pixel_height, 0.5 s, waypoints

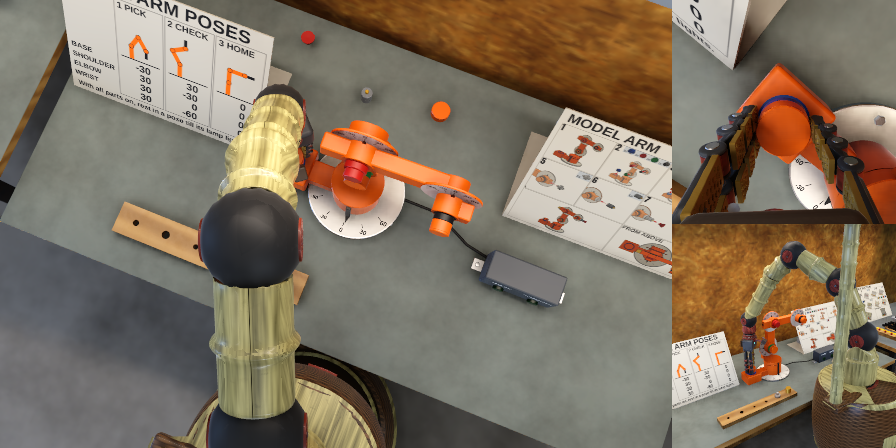R -89 1335 362, 0 100 0, 93 0 37, 49. Base. Camera 1417, 0 99 17, 100 0 0

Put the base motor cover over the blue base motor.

R290156084500500500516 B500500500
